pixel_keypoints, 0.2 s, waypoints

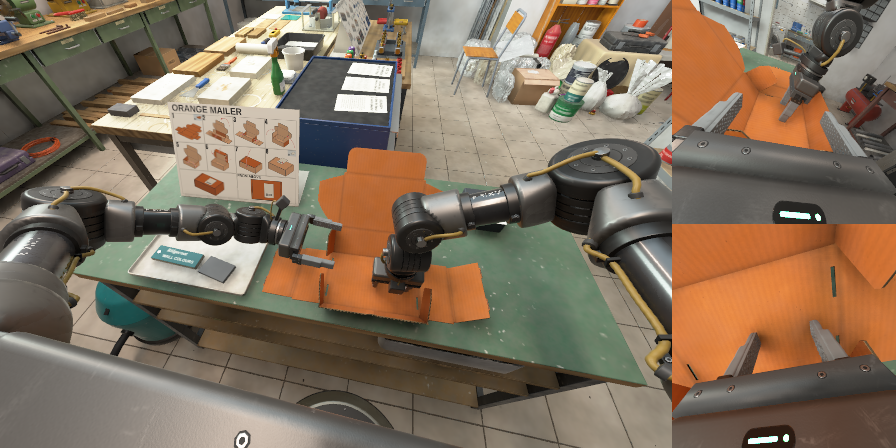R 143 159 672, 3 50 87, 99 12 -10, 70. L -6 49 624, 97 22 0, -16 70 -69, 110. Base. Head 12 50. Camera 632, 0 -64 -77

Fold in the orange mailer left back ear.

R561570518536589515569597515 L449520517491568513500510517 B500500500
